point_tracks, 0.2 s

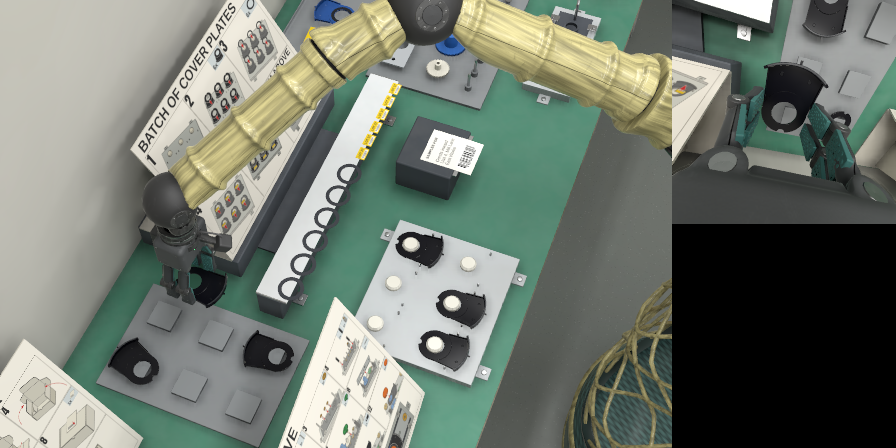R -248 90 1839, 2 55 84, -44 76 -49, 59. Base. Camera 1716, -4 -54 -84
0: (179.9, 238.0, 1.739)
1: (201.5, 258.0, 1.858)
2: (178.3, 293.8, 1.820)
base: (0.000, 0.000, 0.000)

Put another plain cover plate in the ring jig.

0: (218.0, 233.6, 1.742)
1: (236.8, 254.5, 1.860)
2: (216.2, 288.3, 1.825)
